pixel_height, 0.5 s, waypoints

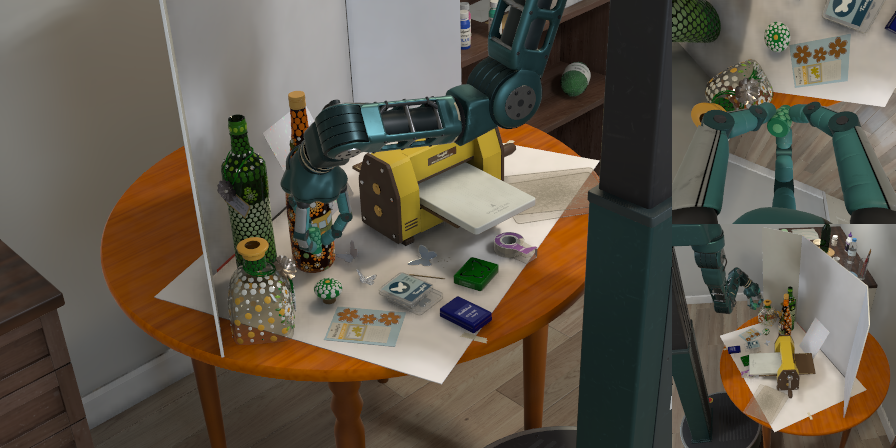R -102 888 1392, -7 99 9, 58 12 -80, 17, tips 0 -19 153, 13 7 151, -15 8 152. Camera 1074, -4 53 85, 100 8 0

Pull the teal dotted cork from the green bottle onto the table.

R343305081508492510485t500511495i489493494m513492493
